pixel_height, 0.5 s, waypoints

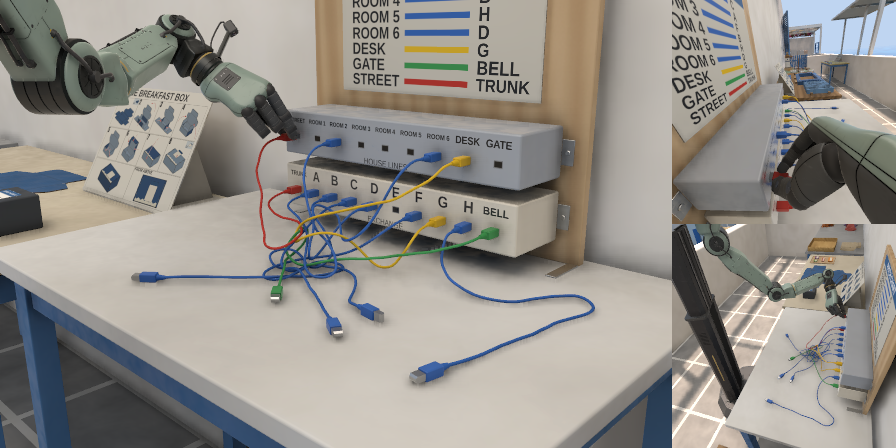R -95 186 1283, 55 77 33, 51 0 -86, 0, tips 21 43 148, 22 70 150, 8 54 76, -14 51 67. Base. Camera 366, 0 27 96, 100 2 0

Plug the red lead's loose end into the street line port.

R292130178500503500500t504537483i508464481m500500501r500500500 B500500500
